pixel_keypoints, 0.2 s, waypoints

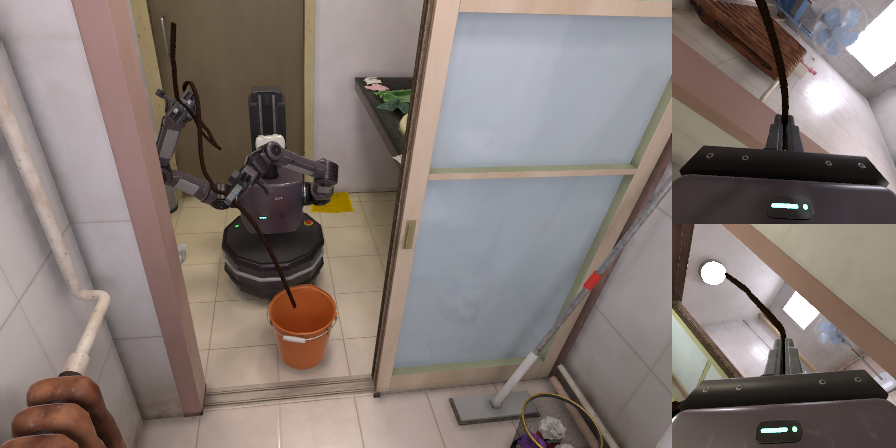R -489 -382 1365, 30 14 -95, -60 80 -7, 4. L -332 -76 1341, -28 61 -74, 54 -54 -65, 4. Camera 1556, 4 -83 -56

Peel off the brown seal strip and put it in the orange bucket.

R347326500347317500344322500 L419430513406460518403464513
